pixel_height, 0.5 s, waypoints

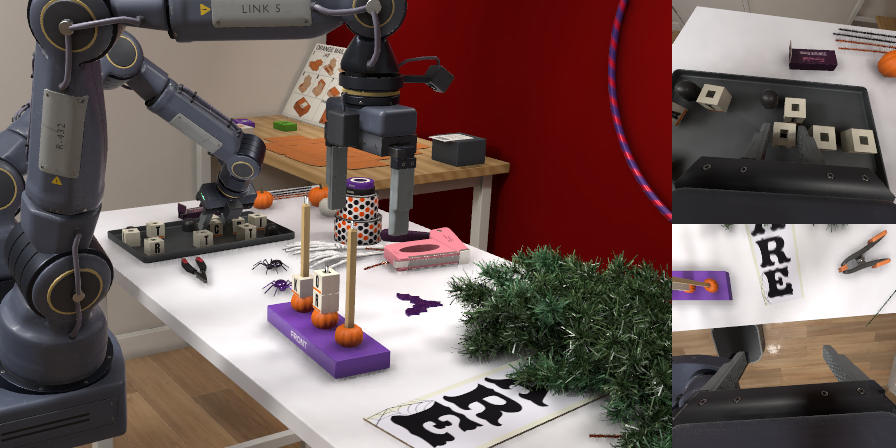R 41 268 997, 0 100 0, 54 0 -84, 110. L -244 542 1876, -36 77 53, 83 0 56, 38. Base. Camera 571, 1 27 96, 100 -3 0

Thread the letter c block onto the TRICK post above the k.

R365210303 L212224026500500500495
